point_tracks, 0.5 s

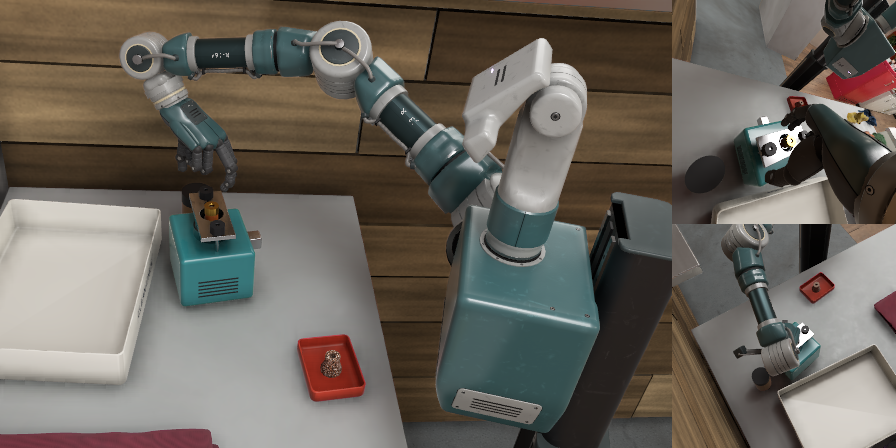R -228 -88 1344, -10 80 59, 88 34 -32, 77, tips 15 1 124, 24 93 125, 6 93 125, -10 40 66, -21 39 60. Base. Camera 953, 11 -80 -59
0: (204.1, 111.1, 1.274)
1: (181.1, 163.4, 1.360)
2: (227.4, 181.6, 1.329)
3: (0.015, 0.001, 0.124)
4: (0.024, 0.093, 0.125)
5: (0.006, 0.093, 0.125)
6: (-0.010, 0.040, 0.066)
7: (-0.021, 0.039, 0.060)
base: (0.000, 0.000, 0.000)

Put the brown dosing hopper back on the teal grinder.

0: (200.6, 101.0, 1.302)
1: (174.0, 166.9, 1.349)
2: (225.3, 156.7, 1.395)
6: (-0.010, 0.040, 0.065)
